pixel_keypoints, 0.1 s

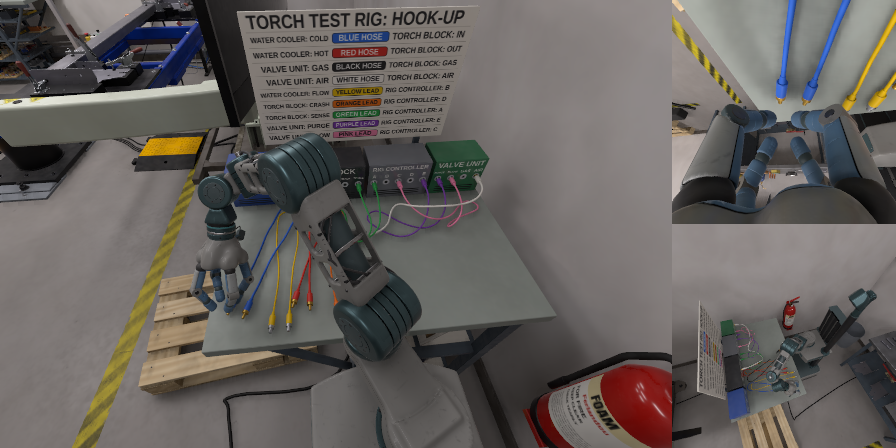R -264 181 665, -7 96 26, 63 24 -74, 34, tips 0 -27 158, 26 0 157, 0 26 157, -26 0 157. Base. Head -6 49. Camera 687, 0 -66 -75

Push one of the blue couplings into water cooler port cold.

R391538536386602525394617516t500500500i500500500m500500500r500500500 B500500500 E500500
